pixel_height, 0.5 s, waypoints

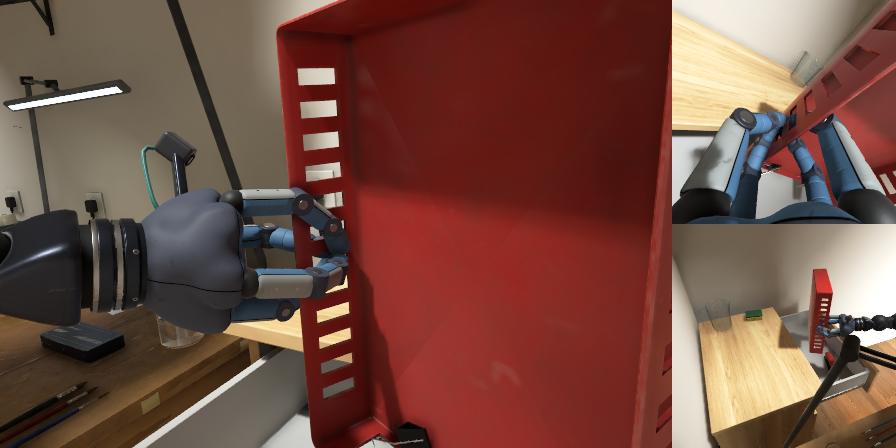R -11 106 374, 85 16 51, 48 18 -86, 0, tips 0 -8 143, 8 5 142, -5 7 141, -12 -5 144. Base. Camera 235, -2 21 98, 100 8 0

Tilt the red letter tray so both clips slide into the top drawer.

R315261125505499490500t501510494i483484488m506485491r519518488 B500500500
